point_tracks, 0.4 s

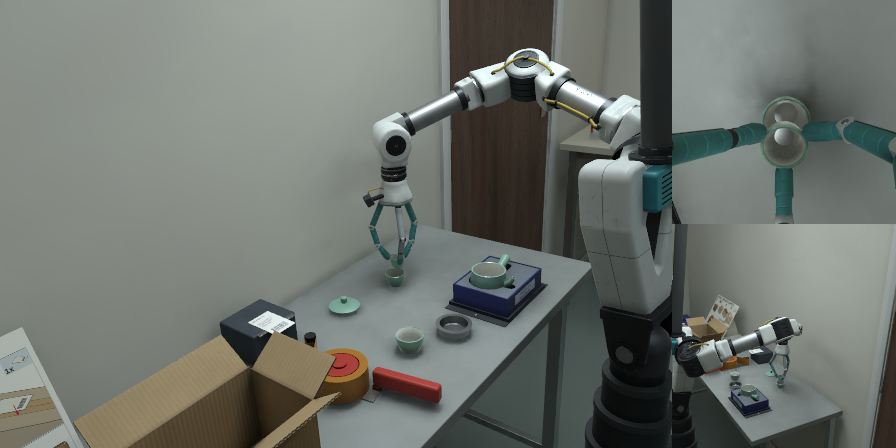R 151 80 1499, 8 92 38, -13 -36 92, 33, tips 0 -22 199, 20 12 199, -20 11 199. Base. Camera 1529, -8 -92 -38
0: (394.4, 210.1, 1.454)
1: (398.8, 259.9, 1.474)
2: (394.0, 251.1, 1.523)
3: (0.000, -0.022, 0.199)
4: (0.020, 0.012, 0.199)
5: (-0.020, 0.011, 0.199)
base: (0.000, 0.000, 0.000)

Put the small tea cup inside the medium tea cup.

0: (392.2, 217.5, 1.458)
1: (396.0, 265.7, 1.485)
2: (392.7, 259.3, 1.520)
3: (0.000, -0.014, 0.197)
4: (0.012, 0.006, 0.196)
5: (-0.011, 0.006, 0.196)
